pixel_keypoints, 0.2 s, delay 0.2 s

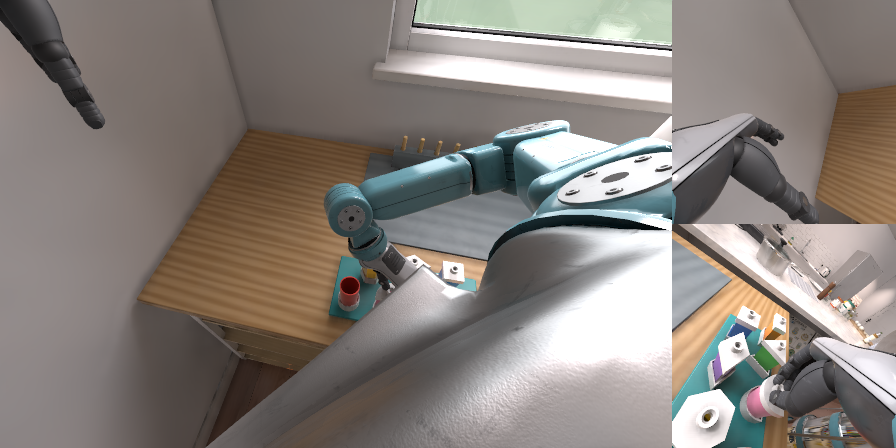R 111 129 583, 0 58 81, 82 46 -33, 6, tips 15 36 123, 22 57 124, 4 57 124. L -266 -137 300, 0 59 81, 64 62 -45, 96, tips 15 12 123, 21 -106 124, 4 -106 125. Base. Head -40 54. Camera 660, 0 -59 -81

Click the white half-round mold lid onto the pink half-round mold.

R566552500550591498559599502t500499500i500501500m500501500 L130098502 B500500500 E501499
